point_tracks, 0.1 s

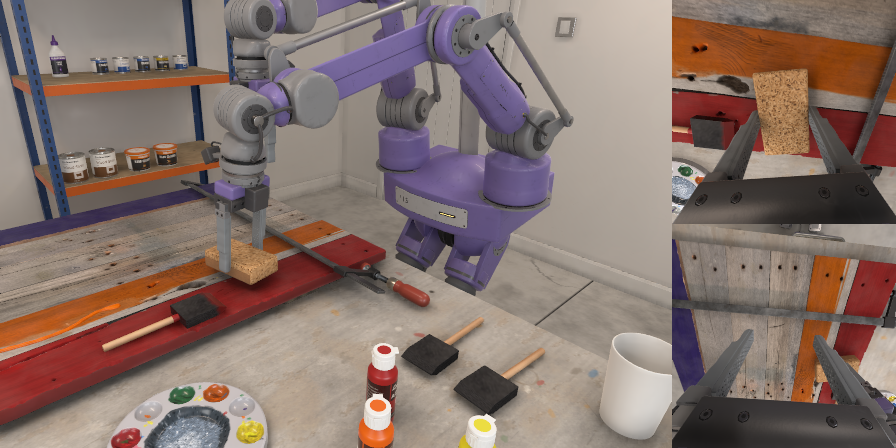R -155 -142 930, -2 92 40, 66 31 -68, 80. L -156 53 787, -10 89 45, 59 -31 75, 61. Camera 434, 2 -92 -40
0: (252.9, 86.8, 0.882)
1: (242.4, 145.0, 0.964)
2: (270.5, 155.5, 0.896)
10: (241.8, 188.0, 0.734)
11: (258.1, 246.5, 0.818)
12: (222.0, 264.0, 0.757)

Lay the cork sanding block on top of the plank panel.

0: (252.9, 86.8, 0.882)
1: (242.4, 145.1, 0.964)
2: (270.5, 155.5, 0.896)
10: (241.4, 195.3, 0.744)
11: (255.9, 252.9, 0.826)
12: (223.7, 269.0, 0.771)
